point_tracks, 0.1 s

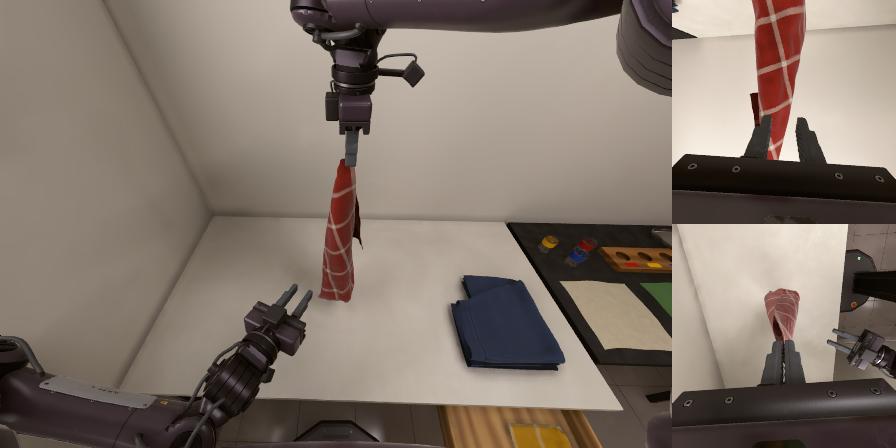R 28 -126 461, 0 70 72, 0 72 -70, 2. L -80 157 545, 40 -47 79, -91 -30 28, 28. Base. Head 0 46. Camera 1646, 0 -70 -72
0: (353.1, 88.6, 0.375)
1: (349.5, 154.4, 0.469)
2: (350.0, 160.4, 0.453)
10: (266.6, 337.1, 0.450)
11: (290.5, 288.4, 0.552)
12: (308.9, 296.5, 0.538)
base: (0.000, 0.000, 0.000)
head: (0.001, 0.799)

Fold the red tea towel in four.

0: (353.3, 89.2, 0.374)
1: (349.5, 154.8, 0.468)
2: (350.6, 161.3, 0.452)
10: (264.7, 336.8, 0.450)
11: (289.7, 288.5, 0.552)
12: (308.0, 296.8, 0.538)
head: (0.001, 0.800)
